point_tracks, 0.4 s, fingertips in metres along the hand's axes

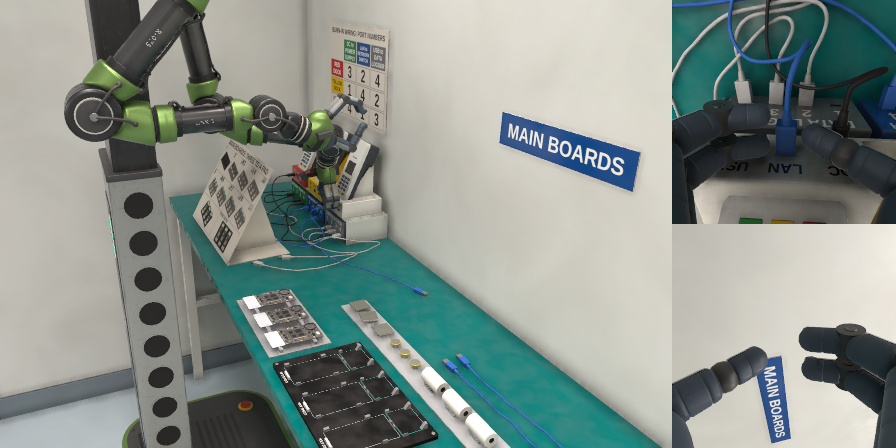R 67 -244 1381, 91 -32 26, -18 -88 -44, 21, tips 0 -20 129, 12 18 131, -12 19 131. L -25 -50 1873, 5 94 35, -32 -31 89, 20, tips 0 20 129, 12 -17 131, -12 -16 131. Base. Camera 1557, 0 -93 -38
0: (316.1, 130.6, 1.350)
1: (365.9, 124.6, 1.390)
2: (363.1, 107.5, 1.372)
3 thumb: (0.000, -0.020, 0.129)
4 index: (0.012, 0.018, 0.131)
5 middle: (-0.012, 0.019, 0.131)
10: (324.7, 169.3, 1.831)
11: (325.0, 205.0, 1.891)
12: (329.0, 208.7, 1.855)
13 thumb: (0.000, 0.020, 0.129)
14 index: (0.012, -0.017, 0.131)
15 middle: (-0.012, -0.016, 0.131)
base: (0.000, 0.000, 0.000)

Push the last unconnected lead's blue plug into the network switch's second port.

0: (316.0, 130.6, 1.350)
1: (365.9, 124.5, 1.390)
2: (363.0, 107.4, 1.372)
10: (318.3, 162.0, 1.814)
11: (319.0, 198.2, 1.874)
12: (322.9, 201.8, 1.838)
13 thumb: (0.000, 0.019, 0.130)
14 index: (0.012, -0.018, 0.131)
15 middle: (-0.012, -0.018, 0.131)
